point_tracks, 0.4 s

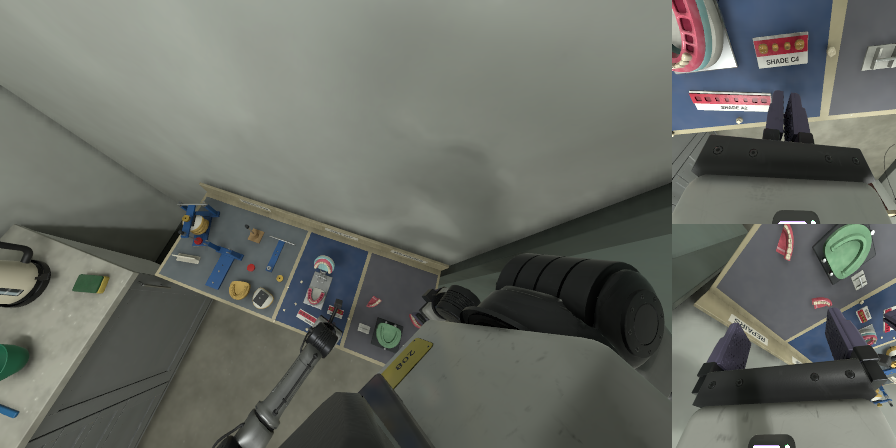R 289 255 693, 0 35 94, -76 61 -23, 94. L -24 377 828, 10 21 97, 81 55 -20, 6. Base. Camera 961, 0 -35 -94
0: (446.5, 305.0, 0.581)
1: (440.5, 292.9, 0.706)
2: (415.9, 318.4, 0.680)
10: (323.7, 333.7, 0.712)
11: (331.5, 327.3, 0.826)
12: (325.7, 322.7, 0.831)
base: (0.000, 0.000, 0.000)

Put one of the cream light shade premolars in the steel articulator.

0: (446.4, 304.8, 0.581)
1: (440.5, 292.8, 0.706)
2: (415.9, 318.2, 0.680)
10: (313.4, 305.5, 0.719)
11: (322.4, 303.9, 0.831)
12: (318.9, 299.5, 0.837)
